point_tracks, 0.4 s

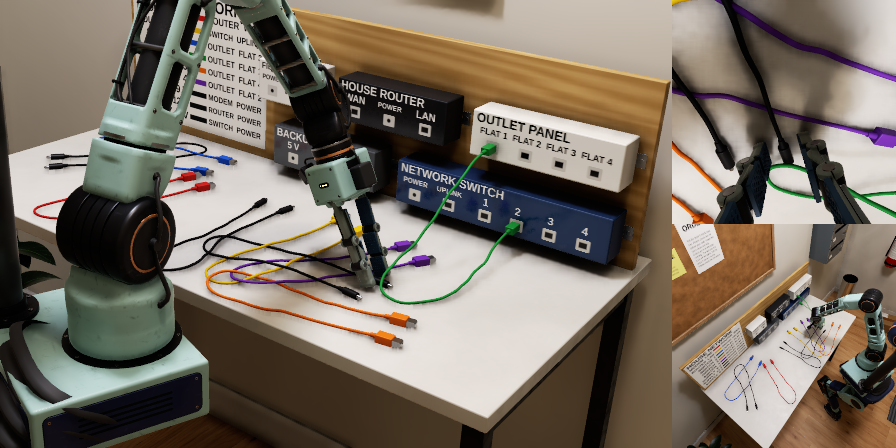R 56 69 1487, 31 94 16, 55 -32 77, 32. Base. Camera 1492, 4 -91 -41
0: (347.0, 195.2, 1.467)
1: (362.0, 273.5, 1.467)
2: (379.5, 261.7, 1.507)
base: (0.000, 0.000, 0.000)

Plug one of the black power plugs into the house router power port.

0: (350.3, 197.6, 1.465)
1: (365.3, 276.0, 1.466)
2: (382.7, 264.0, 1.506)
